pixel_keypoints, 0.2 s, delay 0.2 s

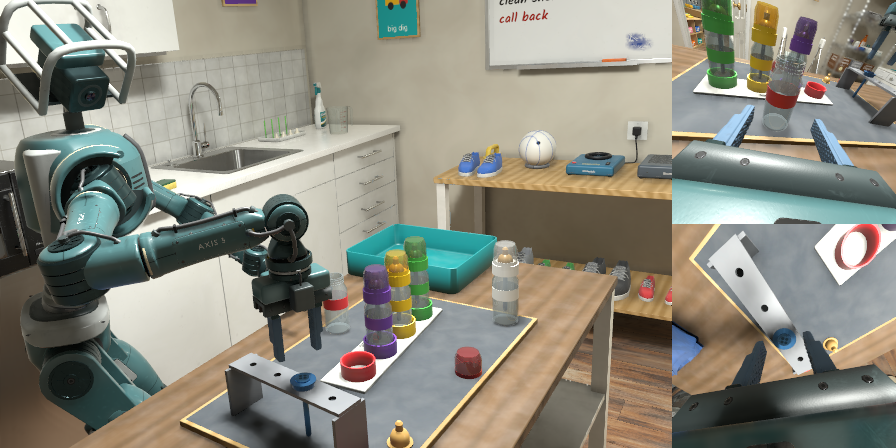R -59 190 960, 7 96 29, 87 -20 45, 52. L -52 160 1373, 69 34 -64, -72 24 -65, 80. Base. Camera 1421, -8 -95 -29

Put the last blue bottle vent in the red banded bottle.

R457596493443714490483692493 L442574500 B500500500
